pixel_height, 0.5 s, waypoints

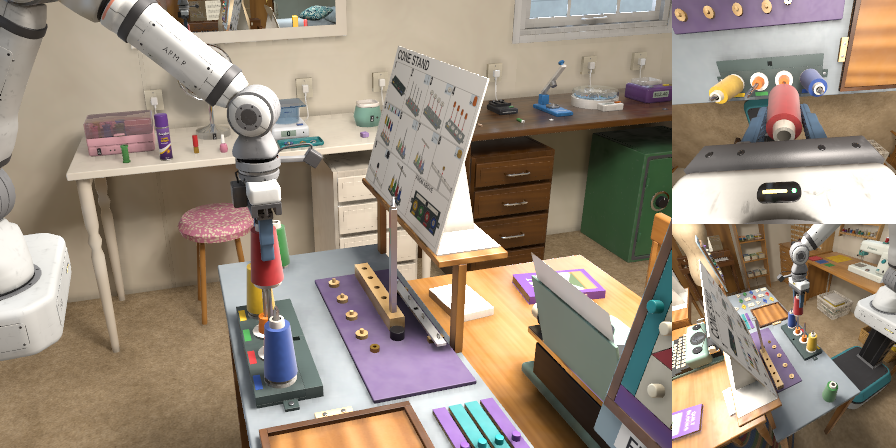R -131 439 958, 0 100 0, 26 0 -96, 46. Camera 671, -1 39 92, 100 3 0

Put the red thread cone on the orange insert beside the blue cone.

R267284160500500500494
